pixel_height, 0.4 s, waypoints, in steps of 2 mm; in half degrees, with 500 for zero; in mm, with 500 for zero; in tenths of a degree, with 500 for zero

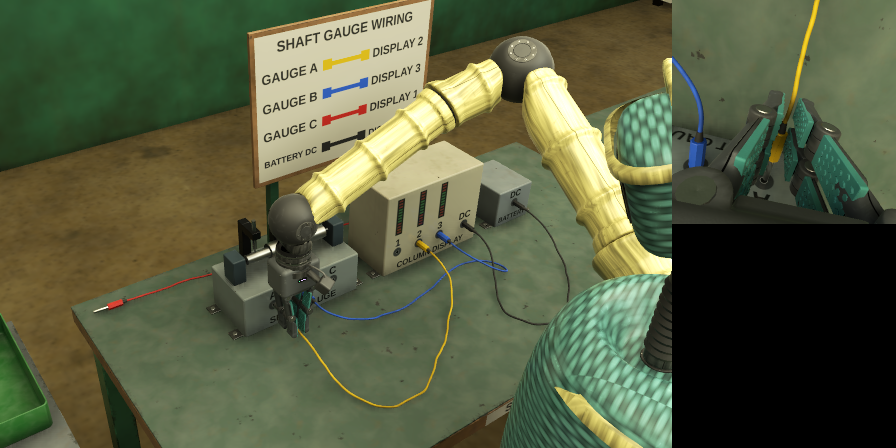R -56 942 1067, -1 100 2, -81 0 -59, 12. Base. Camera 1869, 1 56 83, 100 -2 0

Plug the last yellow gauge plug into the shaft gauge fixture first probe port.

R290317463500500500494 B500500500
